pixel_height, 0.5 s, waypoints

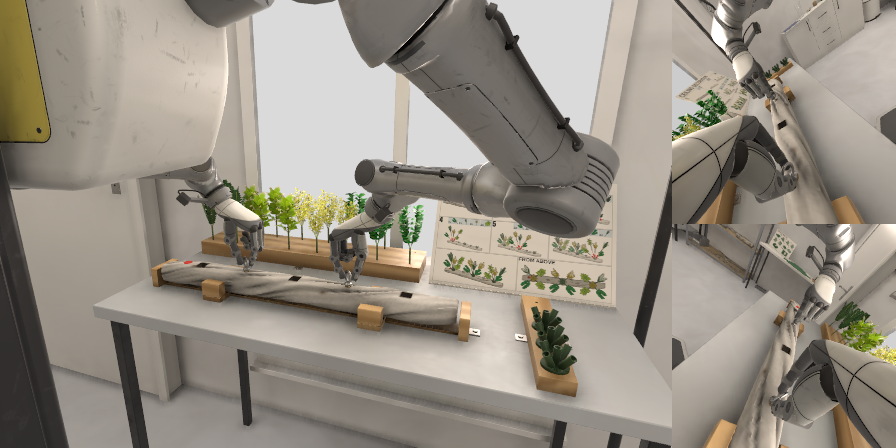R 25 344 807, 1 100 -1, -89 1 45, 3, tips 16 36 134, 17 64 135, 7 47 80, -11 43 71. L -221 344 894, 0 100 1, -98 0 21, 2, tips 16 -37 135, 17 -64 136, 7 -47 80, -11 -44 72. Base. Camera 397, 0 27 96, 100 0 0

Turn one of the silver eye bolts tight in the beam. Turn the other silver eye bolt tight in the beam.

R347272054501617499498t501503500i499500500m500500499r500500500 L244258055499597500499t500500500i500501499m500500501r500500500 B500500500
